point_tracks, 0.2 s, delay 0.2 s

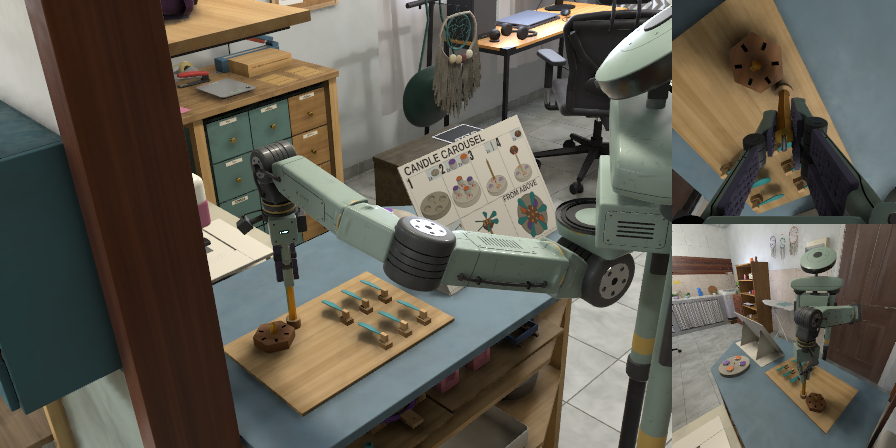R -96 103 1440, 7 88 46, -18 -44 88, 13. Base. Camera 883, -7 -88 -46
0: (280.5, 221.3, 1.385)
1: (287.9, 278.6, 1.426)
2: (285.9, 270.2, 1.455)
base: (0.000, 0.000, 0.000)

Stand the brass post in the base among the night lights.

0: (280.0, 217.2, 1.380)
1: (287.1, 273.2, 1.427)
2: (285.8, 268.0, 1.445)
